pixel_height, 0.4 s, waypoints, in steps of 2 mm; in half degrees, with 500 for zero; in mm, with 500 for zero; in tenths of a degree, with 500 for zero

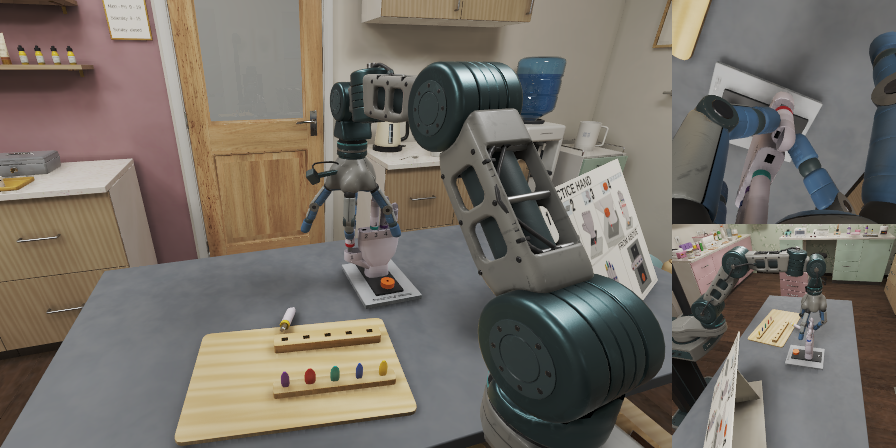R 31 320 689, 0 100 0, 11 0 99, 15, tips 0 -18 156, 98 0 156, 0 16 157, -98 0 156. Base. Camera 1322, 0 41 91, 100 0 0

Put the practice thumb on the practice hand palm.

R349231497500505500486t500508496i500500500m500486493r500500500 B501500500
